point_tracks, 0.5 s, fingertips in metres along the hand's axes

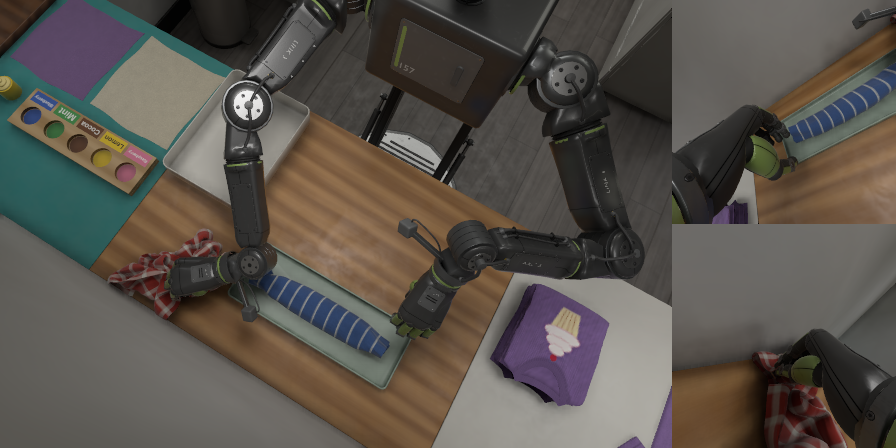R -342 153 962, -52 35 78, -84 -2 -55, 0, tips 15 48 124, 22 54 127, 3 49 126, -12 47 122, -28 49 110. L 134 163 862, -9 26 96, 50 -83 27, 32, tips 15 -23 124, 21 -70 125, 4 -71 125, -13 -71 122, -28 -73 109. Base. Camera 1820, 3 -29 -96
0: (193.8, 278.8, 0.868)
1: (184.0, 292.2, 0.967)
2: (174.6, 292.9, 0.956)
3 thumb: (0.015, 0.048, 0.124)
4 index: (0.022, 0.054, 0.127)
5 middle: (0.003, 0.049, 0.126)
6 ring: (-0.012, 0.047, 0.122)
7 little: (-0.028, 0.049, 0.110)
10: (420.2, 300.8, 0.747)
11: (409.2, 294.5, 0.869)
12: (397.1, 317.7, 0.855)
13 thumb: (0.015, -0.023, 0.124)
14 index: (0.021, -0.070, 0.125)
15 middle: (0.004, -0.071, 0.125)
16 ring: (-0.013, -0.071, 0.122)
17 little: (-0.028, -0.073, 0.109)
base: (0.000, 0.000, 0.000)

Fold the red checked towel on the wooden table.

0: (185.4, 273.7, 0.815)
1: (176.0, 288.5, 0.914)
2: (165.9, 289.2, 0.903)
3 thumb: (0.022, 0.091, 0.097)
4 index: (0.019, 0.027, 0.113)
5 middle: (0.005, 0.035, 0.118)
6 ring: (-0.012, 0.048, 0.122)
10: (420.2, 300.8, 0.747)
11: (409.2, 294.5, 0.869)
12: (397.2, 317.7, 0.855)
